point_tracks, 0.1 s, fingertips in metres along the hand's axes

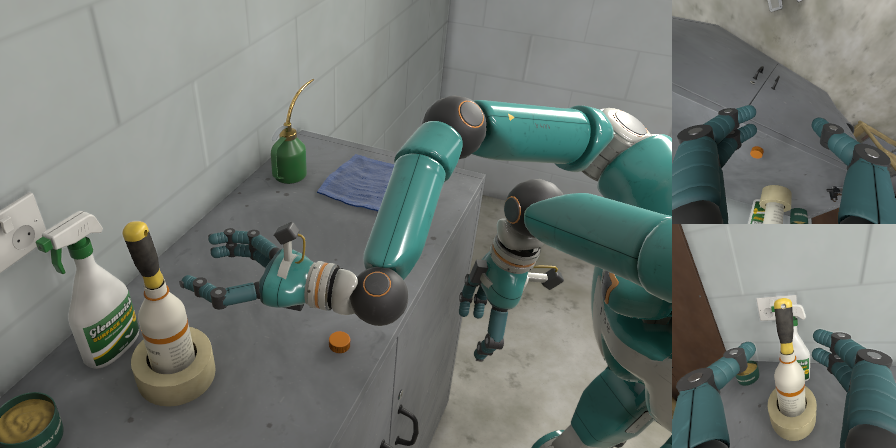R -171 53 825, -96 -15 24, 29 -55 79, 63, tips 0 -41 145, 12 40 147, -12 39 146. L 207 155 914, -16 74 65, 0 66 -75, 61, tips 0 40 146, 12 -38 147, -12 -39 147. Camera 796, -1 -80 -60
0: (291.1, 278.9, 0.795)
1: (191.4, 282.5, 0.792)
2: (219.7, 245.0, 0.857)
3 thumb: (0.000, -0.041, 0.145)
4 index: (0.012, 0.040, 0.147)
5 middle: (-0.012, 0.039, 0.146)
10: (503.1, 271.8, 0.836)
11: (480.6, 350.8, 0.884)
12: (471.2, 307.4, 0.945)
13 thumb: (0.000, 0.040, 0.146)
14 index: (0.012, -0.038, 0.147)
15 middle: (-0.012, -0.039, 0.147)

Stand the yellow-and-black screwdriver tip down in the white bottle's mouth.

0: (297.9, 279.8, 0.792)
1: (197.8, 283.0, 0.790)
2: (226.3, 245.1, 0.855)
5 middle: (-0.012, 0.040, 0.146)
10: (503.0, 271.8, 0.836)
11: (480.5, 350.9, 0.884)
12: (471.2, 307.4, 0.945)
14 index: (0.012, -0.039, 0.146)
